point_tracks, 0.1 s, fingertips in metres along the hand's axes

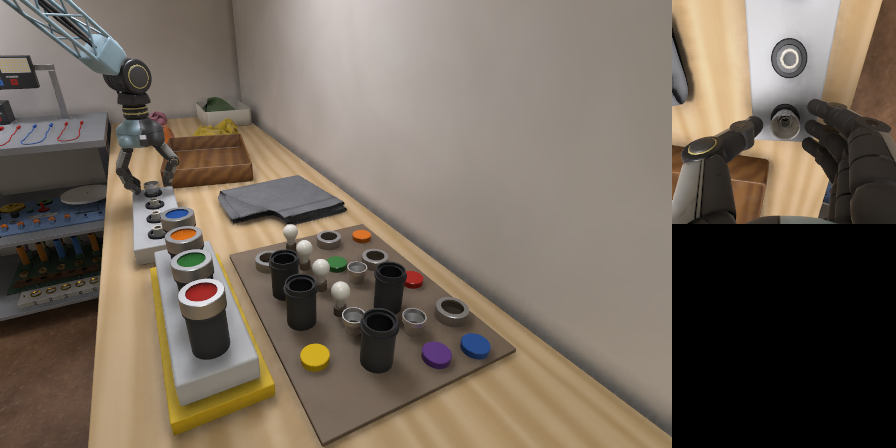R -520 -121 1059, -2 88 47, -90 19 -40, 57, tips 0 -41 176, 30 39 178, 0 39 178, -30 39 178. Camera 1279, 2 -89 -46
0: (140.7, 137.6, 1.003)
1: (164.9, 177.9, 1.075)
2: (135.2, 181.8, 1.044)
3 thumb: (0.000, -0.041, 0.176)
4 index: (0.030, 0.039, 0.178)
5 middle: (0.000, 0.039, 0.178)
6 ring: (-0.030, 0.039, 0.178)

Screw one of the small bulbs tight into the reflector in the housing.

0: (142.9, 131.8, 0.984)
1: (166.9, 173.1, 1.056)
2: (137.5, 177.3, 1.024)
3 thumb: (0.000, -0.040, 0.176)
4 index: (0.030, 0.038, 0.178)
5 middle: (0.000, 0.038, 0.178)
6 ring: (-0.030, 0.038, 0.178)
